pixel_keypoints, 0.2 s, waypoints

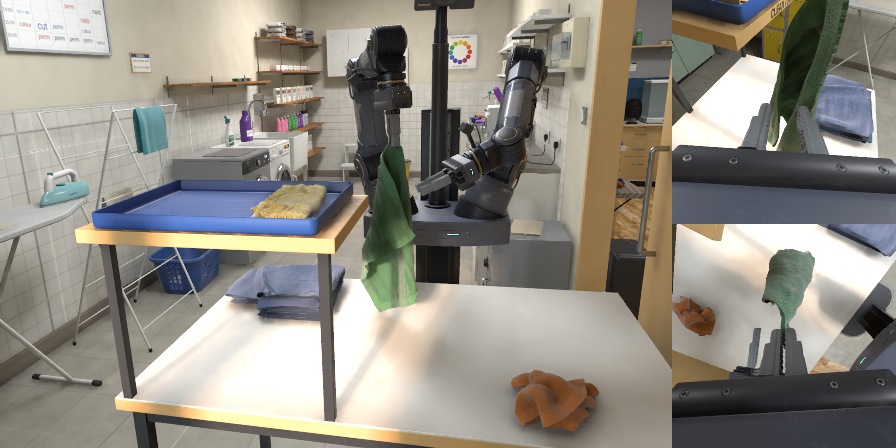R 137 -194 1251, 8 98 20, -29 -17 94, 3. L 204 -84 1254, -90 44 4, -8 -26 96, 28. Base. Camera 1415, -3 -96 -27

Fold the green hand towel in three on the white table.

R554297500560375497554375503 L628413494580443497585451492 B500501500
